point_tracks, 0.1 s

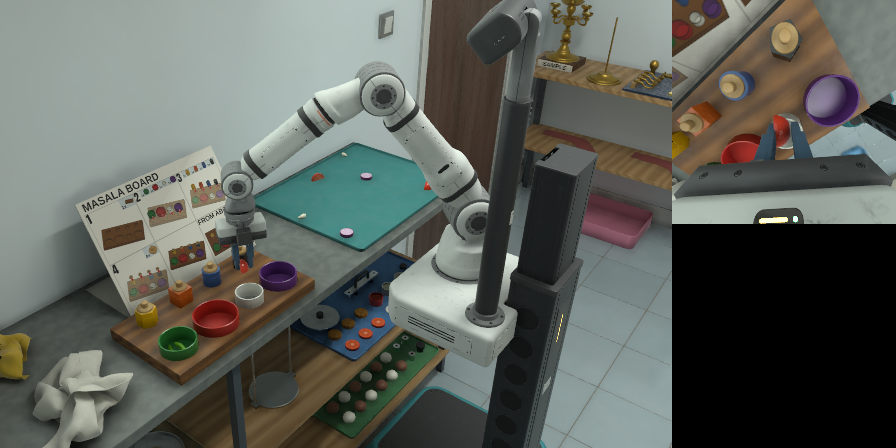R -221 93 1632, 0 85 52, 95 -17 28, 20. Base. Camera 1043, 1 -86 -52
0: (239.1, 218.9, 1.570)
1: (234.5, 263.3, 1.626)
2: (250.9, 260.3, 1.637)
base: (0.000, 0.000, 0.000)

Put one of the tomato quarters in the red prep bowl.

0: (224.7, 234.6, 1.513)
1: (220.5, 280.2, 1.570)
2: (237.0, 277.0, 1.581)
